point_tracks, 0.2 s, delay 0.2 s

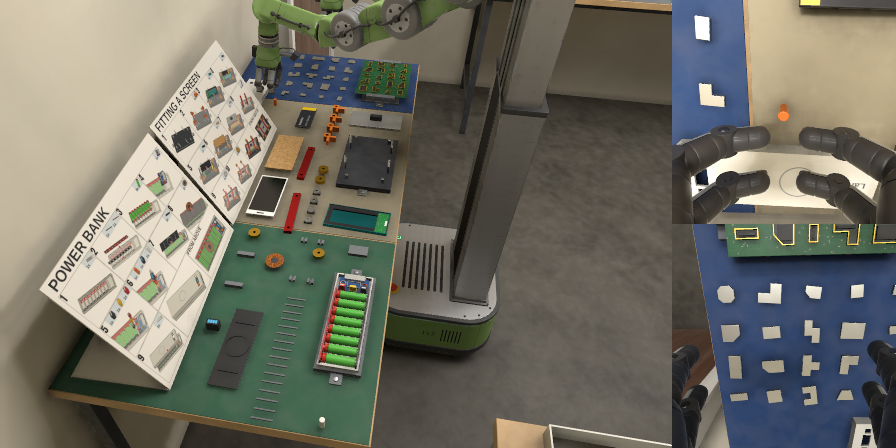R -14 -624 1744, -1 72 69, -17 68 -71, 126, tips 18 -74 147, 18 74 147, -18 74 147, -18 -74 147. L -207 -417 1644, -8 71 70, -17 68 -71, 19, tips 19 17 130, 18 -17 131, -18 -18 130, -18 17 131. Base. Camera 899, 1 -72 -69
0: (331.1, -4.3, 1.661)
1: (334.6, 23.7, 1.796)
2: (326.8, 42.7, 1.692)
3: (0.018, -0.074, 0.147)
4: (0.018, 0.074, 0.147)
5: (-0.018, 0.074, 0.147)
6: (-0.018, -0.074, 0.147)
10: (267.7, 51.9, 1.560)
11: (266.4, 91.3, 1.631)
12: (269.6, 85.1, 1.658)
13: (0.019, 0.017, 0.130)
14: (0.018, -0.017, 0.131)
15: (-0.018, -0.018, 0.130)
16: (-0.018, 0.017, 0.131)
base: (0.000, 0.000, 0.000)

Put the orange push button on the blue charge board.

0: (330.9, -4.2, 1.661)
1: (334.5, 23.7, 1.797)
2: (326.7, 42.8, 1.693)
10: (267.7, 61.8, 1.583)
11: (266.5, 100.2, 1.654)
12: (269.7, 93.8, 1.681)
13: (0.019, 0.017, 0.131)
